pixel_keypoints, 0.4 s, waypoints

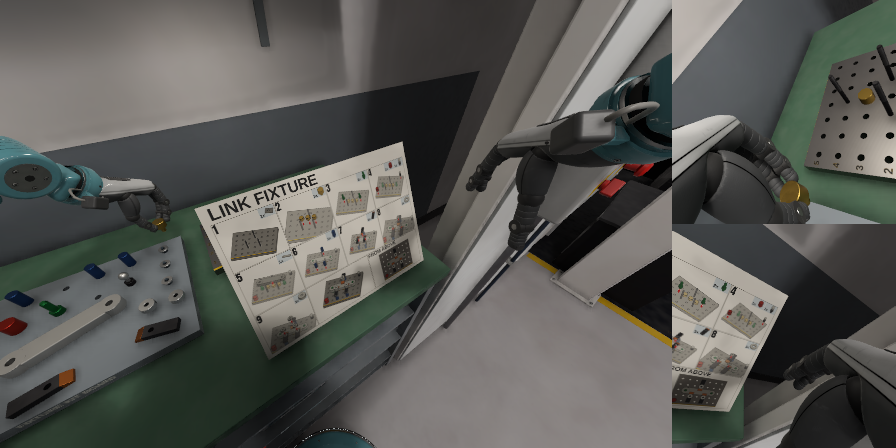R 217 -22 308, 0 72 69, 3 -69 72, 96, tips 15 -12 123, 21 106 124, 4 106 125. L -406 -5 508, 0 72 69, -13 69 -71, 17, tips 16 -31 124, 21 -64 125, 4 -62 126. Base. Camera 476, 0 -72 -69

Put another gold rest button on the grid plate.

R714338499 L319407537347481543348473519t500489497i499506498m500504498 B500500500
